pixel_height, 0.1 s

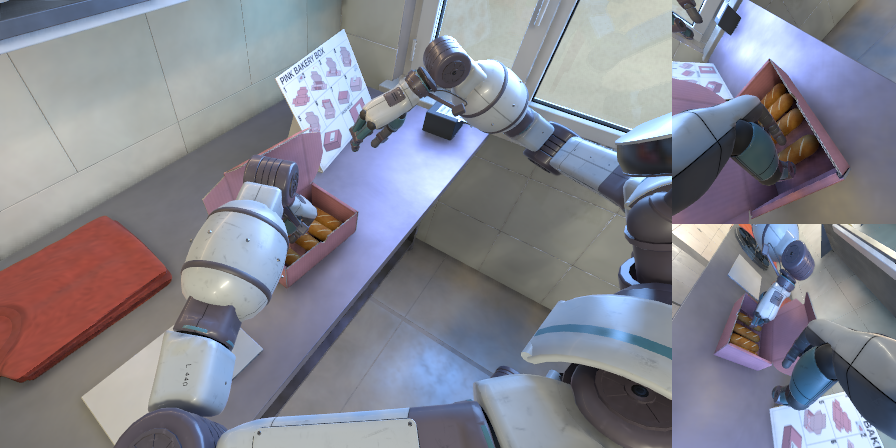R 98 536 772, -27 93 24, -86 -13 -49, 22, tips 22 29 153, 23 87 155, 8 54 93. L -92 689 577, -35 93 -6, -59 -28 -76, 21, tips 21 -29 153, 23 -85 154, 8 -56 78. Camera 738, 3 73 68, 100 -4 0

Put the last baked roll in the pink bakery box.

R365142202500500500499t500500500i500500500m500500500 L282231087500500500510t500507500i499493500m500501507
